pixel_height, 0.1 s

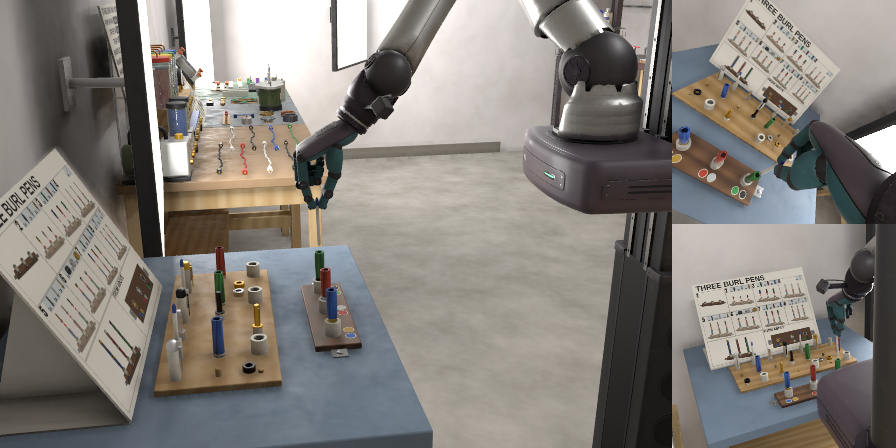R -36 340 1124, -4 100 -1, -99 -4 -14, 0, tips 15 39 125, 16 56 126, 6 44 68, -10 41 61, -21 40 55. Base. Camera 514, 0 32 95, 100 1 0

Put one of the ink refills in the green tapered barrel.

R318206164498500503501t500506498i501494498m500500500r500500500l500500500 B500500500
